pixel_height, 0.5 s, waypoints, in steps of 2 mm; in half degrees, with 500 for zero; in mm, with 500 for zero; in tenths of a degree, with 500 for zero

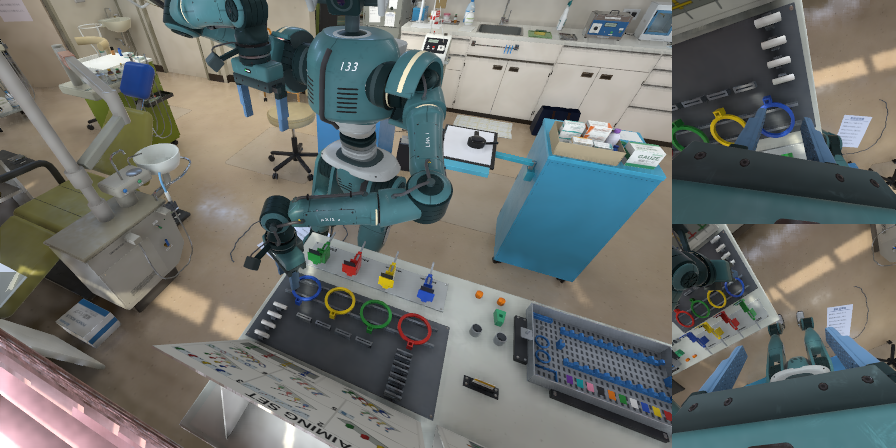R -164 305 680, 0 100 0, -78 0 63, 110. L -121 619 464, 0 100 0, -62 0 79, 49. Base. Camera 1533, 0 69 73, 100 0 0

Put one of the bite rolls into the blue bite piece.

R264117614 L278295439500447500500 B500500500
